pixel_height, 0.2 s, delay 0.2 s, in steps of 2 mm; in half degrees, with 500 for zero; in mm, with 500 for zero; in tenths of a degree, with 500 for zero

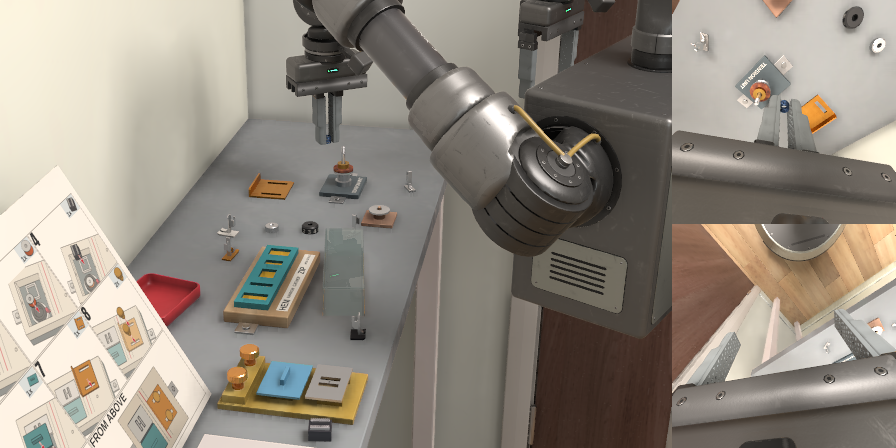R 303 511 1556, 0 100 0, -61 0 -79, 110. L -17 601 1575, 0 100 0, -92 0 -39, 10. Base. Camera 1562, 0 43 90, 100 1 0

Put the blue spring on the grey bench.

R545079526500500500500 L290180456500500500490 B500500500
